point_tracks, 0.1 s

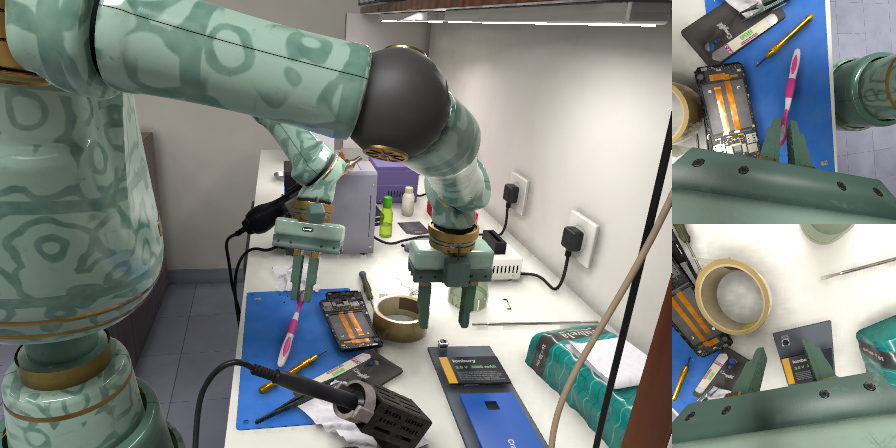R 162 142 776, -2 93 37, 100 -1 6, 51. L -56 115 854, -13 99 -1, -98 -13 12, 11. Base. Camera 1234, 2 -93 -37
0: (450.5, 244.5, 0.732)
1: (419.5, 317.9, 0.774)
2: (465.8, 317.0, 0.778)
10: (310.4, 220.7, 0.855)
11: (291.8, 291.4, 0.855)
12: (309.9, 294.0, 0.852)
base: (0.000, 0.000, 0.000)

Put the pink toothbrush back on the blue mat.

0: (450.5, 244.5, 0.731)
1: (419.5, 318.0, 0.773)
2: (465.8, 317.1, 0.778)
10: (317.4, 233.7, 0.845)
11: (297.7, 304.5, 0.846)
12: (308.8, 307.3, 0.839)
base: (0.000, 0.000, 0.001)
